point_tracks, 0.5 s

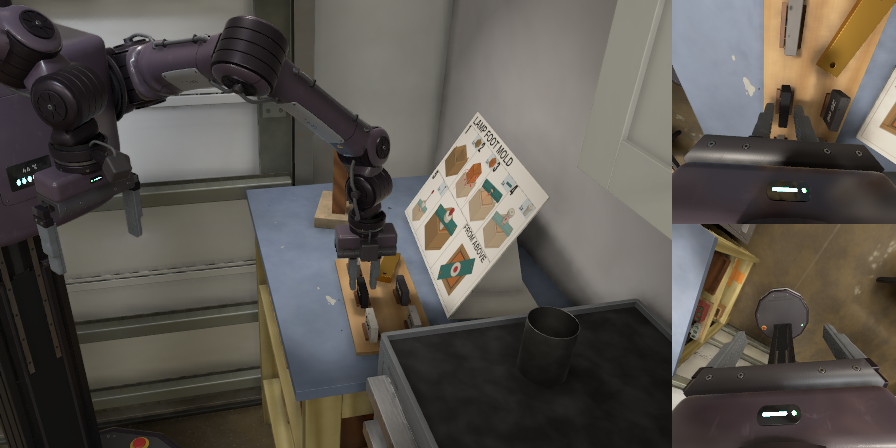R -322 28 861, -3 86 51, -60 39 -70, 110. L 52 114 1239, -3 86 50, 99 -4 13, 29. Base. Camera 774, 3 -86 -51
0: (81.7, 162.8, 0.800)
1: (136.2, 224.6, 0.907)
2: (53.3, 264.3, 0.816)
10: (365.3, 228.3, 1.178)
11: (374.1, 280.6, 1.242)
12: (349.6, 282.0, 1.235)
base: (0.000, 0.000, 0.000)

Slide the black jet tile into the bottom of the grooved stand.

0: (81.3, 162.6, 0.801)
1: (135.8, 224.4, 0.907)
2: (53.0, 264.1, 0.816)
10: (365.0, 232.1, 1.183)
11: (366.9, 284.4, 1.244)
12: (356.8, 285.0, 1.242)
